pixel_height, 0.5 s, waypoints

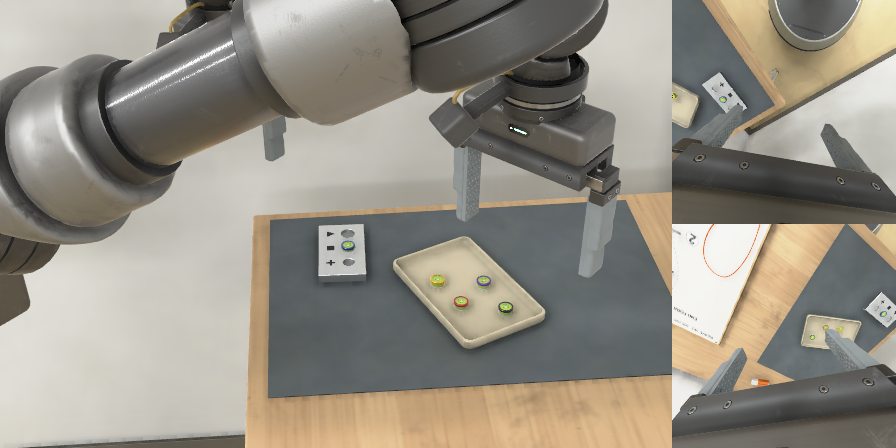R 138 513 700, 0 100 0, -74 0 68, 110. L -130 567 974, 0 100 0, -74 0 68, 110. Camera 693, -2 58 81, 100 4 0

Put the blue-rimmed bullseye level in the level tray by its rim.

R526234176 L234131122
